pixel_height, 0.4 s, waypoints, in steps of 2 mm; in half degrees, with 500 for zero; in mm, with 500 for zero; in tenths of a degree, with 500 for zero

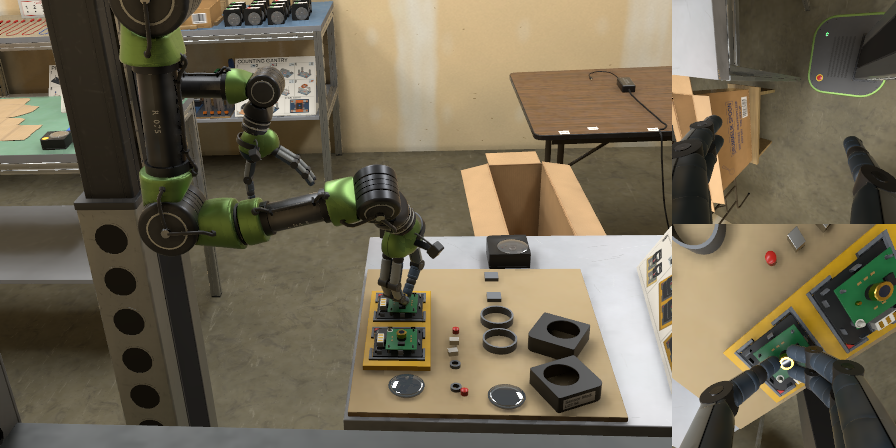R 73 775 1247, -1 100 0, -63 -1 -77, 6, tips 0 -12 144, 12 12 146, -12 11 146. L -171 732 1646, 33 94 -4, -94 34 11, 126, tips 0 75 145, 12 -74 147, -12 -74 147. Base. Camera 1762, -3 45 89, 100 6 0

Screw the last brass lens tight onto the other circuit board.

R403291494500530499500t500499500i500501500m500501500 L279187515500500500500 B500500500
